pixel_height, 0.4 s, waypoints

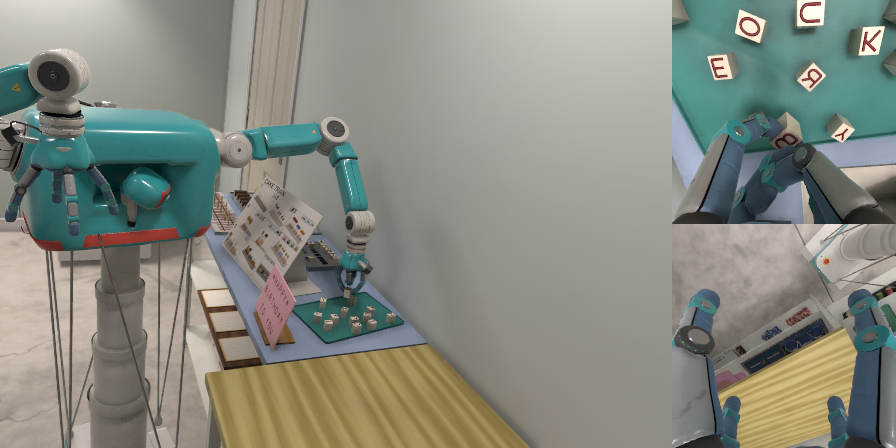R -388 317 763, 0 100 0, 81 0 58, 126, tips 0 -73 123, 72 0 123, 0 72 123, -72 0 123. L 144 687 1364, 1 100 0, -33 0 -94, 0, tips 0 -24 80, 13 0 123, 0 5 96, -13 0 124. Base. Camera 759, 5 34 94, 99 -15 0

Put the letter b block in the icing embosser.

R064211441500500500500 L342274080500433501500t500501506i486500492m500507489r515500492 B500500500
